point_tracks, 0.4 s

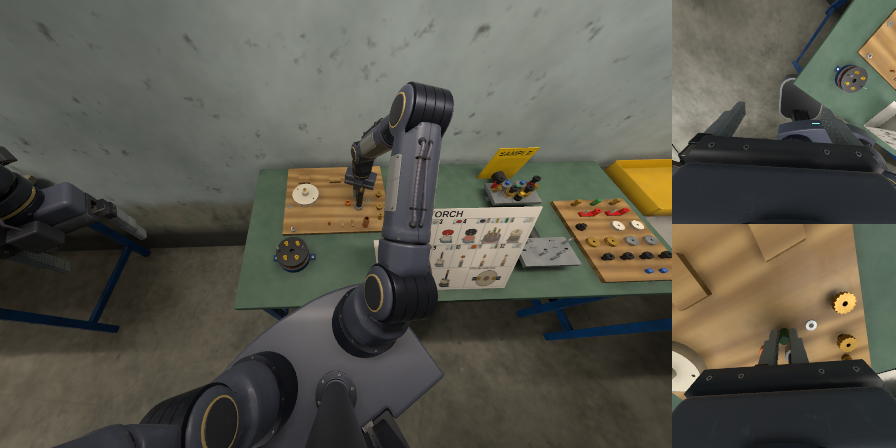R 91 -120 911, 0 51 86, 95 26 -16, 15. L -408 42 389, 0 52 86, 85 -45 27, 110. Base. Head -32 59. Camera 765, 0 -51 -86
0: (360.2, 172.8, 0.808)
1: (353.1, 192.5, 0.914)
2: (361.4, 194.7, 0.908)
10: (15.7, 207.5, 0.286)
11: (140.7, 230.1, 0.407)
12: (55.6, 266.0, 0.372)
base: (0.000, 0.000, 0.000)
head: (-0.552, 1.028)

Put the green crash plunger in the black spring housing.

0: (360.7, 168.5, 0.790)
1: (354.3, 189.4, 0.895)
2: (361.1, 191.1, 0.891)
10: (15.7, 207.6, 0.286)
11: (140.7, 230.1, 0.407)
12: (55.6, 266.0, 0.372)
head: (-0.550, 1.028)
